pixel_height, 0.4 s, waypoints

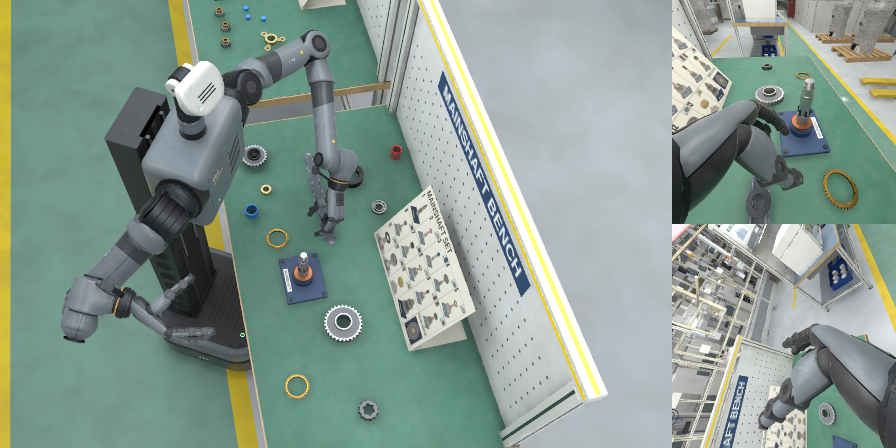R -211 1281 503, 90 4 44, 39 39 -84, 96, tips 17 -13 122, 29 106 123, 6 107 125, -18 107 121. L 43 1790 989, -55 82 -16, -41 -10 91, 39, tips 17 -7 124, 27 -80 125, 6 -44 74, -13 -40 66. Base. Camera 1922, 5 87 48, 100 -6 0

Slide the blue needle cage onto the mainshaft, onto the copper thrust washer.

R198305641500500500500t500500500 L289201130499556507501t500499500i501495500m500501500r500500501 B500500500
